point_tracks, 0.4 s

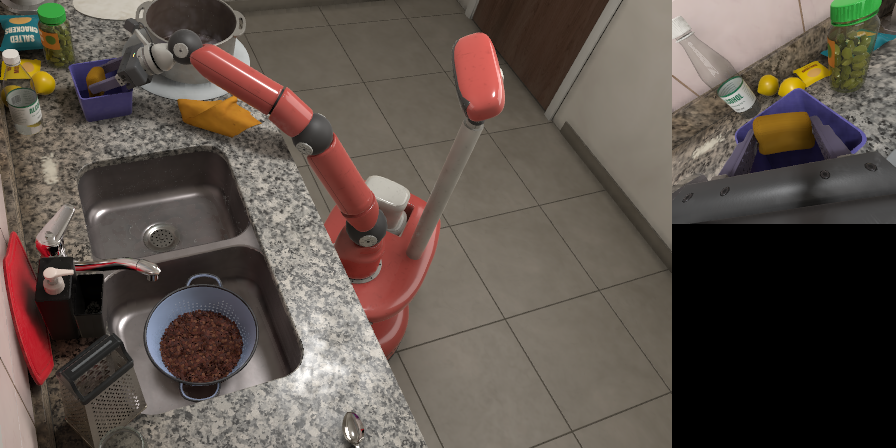R -547 -336 1497, -94 27 21, -4 -70 71, 70. Camera 2029, 17 -61 -78
0: (144.0, 61.0, 1.472)
1: (94.1, 88.5, 1.465)
2: (102.6, 67.5, 1.529)

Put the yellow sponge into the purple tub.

0: (143.7, 60.7, 1.472)
1: (93.8, 88.0, 1.465)
2: (102.2, 67.3, 1.529)
